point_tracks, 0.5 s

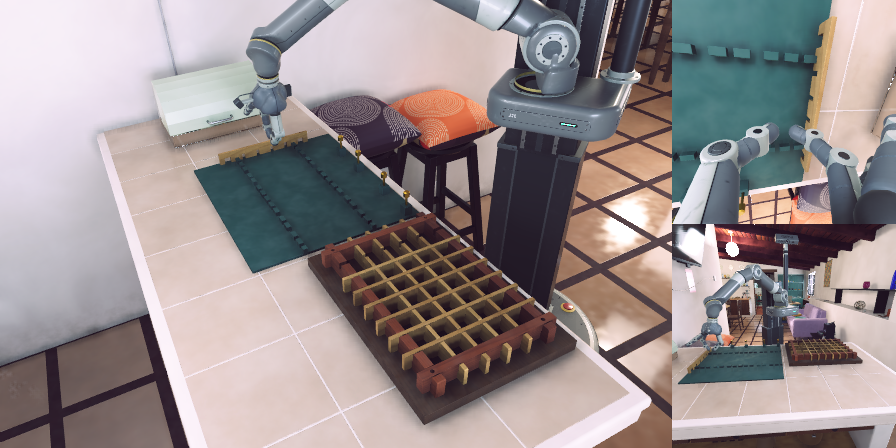R -188 -261 1591, -3 69 72, -45 -65 61, 13, tips 0 -19 176, 30 125 157, 0 17 178, -30 125 157. Base. Camera 794, -6 -81 -58
0: (268.4, 99.1, 1.504)
1: (273.1, 137.2, 1.581)
2: (268.8, 131.0, 1.601)
3: (0.000, -0.019, 0.176)
4: (0.030, 0.125, 0.157)
5: (0.000, 0.017, 0.178)
6: (-0.030, 0.125, 0.157)
base: (0.000, 0.000, 0.000)

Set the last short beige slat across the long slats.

0: (259.1, 98.1, 1.567)
1: (263.7, 134.8, 1.644)
2: (259.7, 128.7, 1.664)
3: (0.000, -0.020, 0.175)
base: (0.000, 0.000, 0.001)
